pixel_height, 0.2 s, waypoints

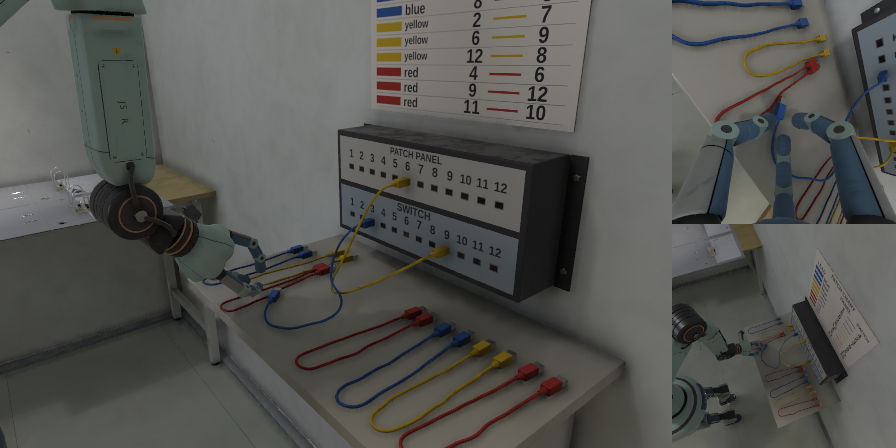R -152 357 746, 52 68 52, 85 -36 -38, 22, tips 0 -19 147, 17 9 147, -16 9 147. Base. Camera 414, -1 34 94, 100 3 0

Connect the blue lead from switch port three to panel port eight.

R257279054499472502500t500500500i500500500m500500500 B500500500
